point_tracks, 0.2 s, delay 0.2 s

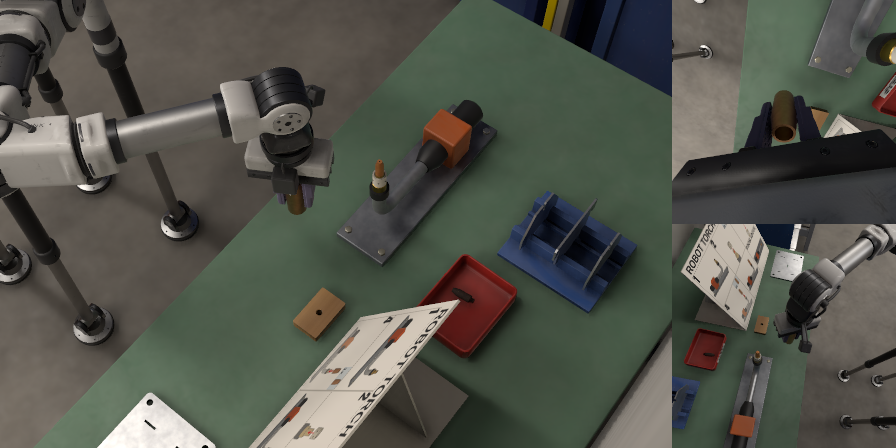R -57 -40 1327, 4 49 87, 99 13 -12, 27. Camera 1265, -3 -49 -87
0: (287.4, 147.7, 1.223)
1: (278.4, 192.9, 1.330)
2: (311.0, 197.0, 1.324)

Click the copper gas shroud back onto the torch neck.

0: (332.6, 105.9, 1.158)
1: (329.2, 158.2, 1.264)
2: (343.8, 159.9, 1.261)
